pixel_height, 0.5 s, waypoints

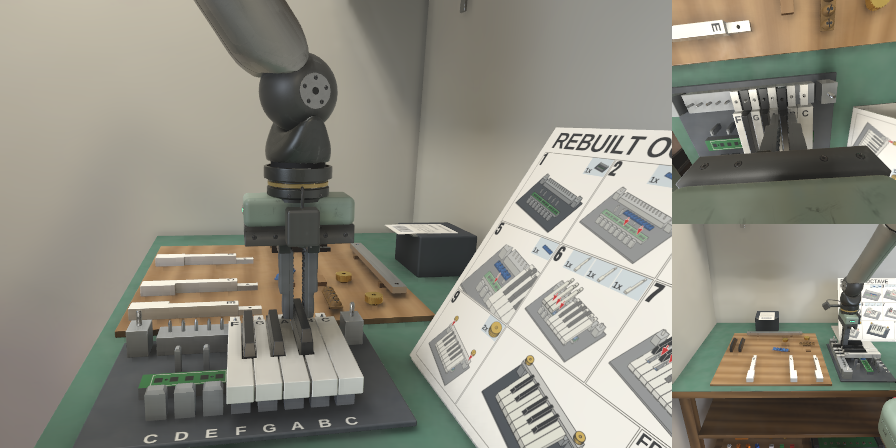R -34 195 494, 2 100 1, 98 -2 20, 11. Base. Camera 262, 1 21 98, 100 -4 0

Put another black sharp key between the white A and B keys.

R296310059500500500510
